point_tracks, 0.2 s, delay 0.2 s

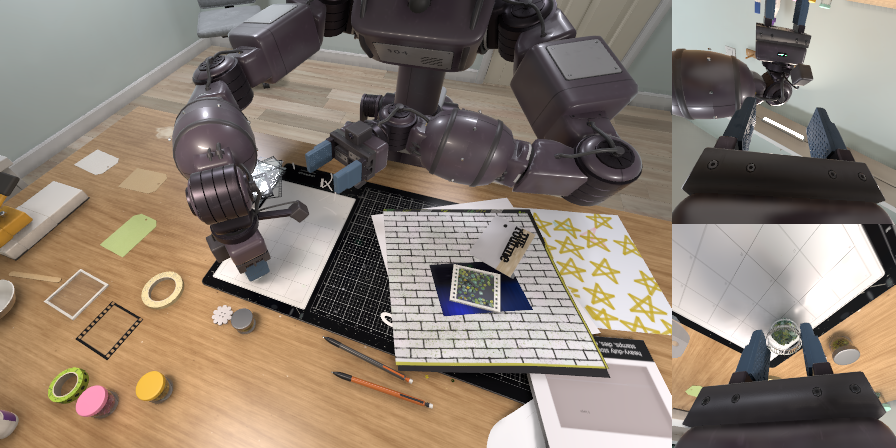R -149 67 558, 3 62 79, 52 66 -54, 38. L -16 -90 528, -74 54 -40, 67 56 -49, 62. Camera 1272, -3 -62 -78
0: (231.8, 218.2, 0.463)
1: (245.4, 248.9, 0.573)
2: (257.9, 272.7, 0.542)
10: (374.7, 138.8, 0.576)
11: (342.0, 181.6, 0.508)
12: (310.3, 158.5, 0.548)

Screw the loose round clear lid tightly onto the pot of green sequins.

0: (229.5, 213.7, 0.454)
1: (244.8, 247.5, 0.562)
2: (255.3, 267.4, 0.536)
10: (374.6, 139.0, 0.576)
11: (341.8, 181.9, 0.508)
12: (310.2, 158.7, 0.548)
